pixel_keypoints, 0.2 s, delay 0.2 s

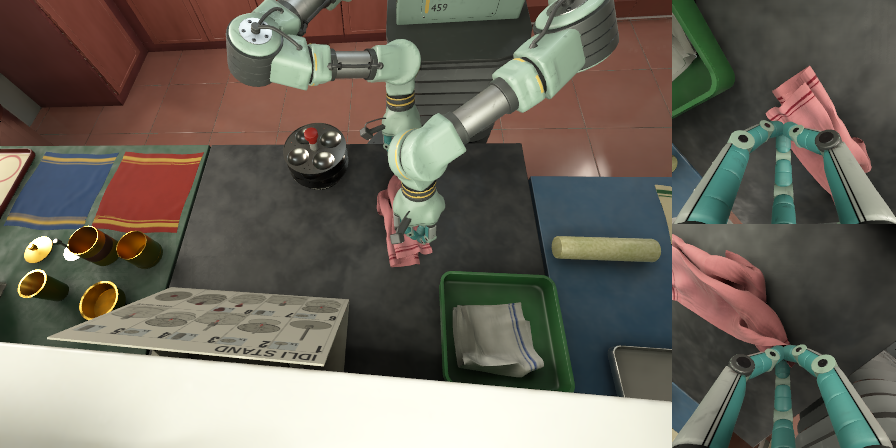R 163 -154 855, 16 69 71, 8 -72 68, 0, tips 0 -6 148, 5 2 147, -9 4 148. L 175 22 739, 19 55 81, -98 8 18, 0, tips 0 6 147, 7 -4 148, -6 -5 148. Base. Camera 751, -12 -44 -89

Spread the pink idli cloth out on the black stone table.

R564340500565414488565397511t500524484i472485476m530485477 L586469507567521510595523501t500522500i518490499m482490500 B500500500
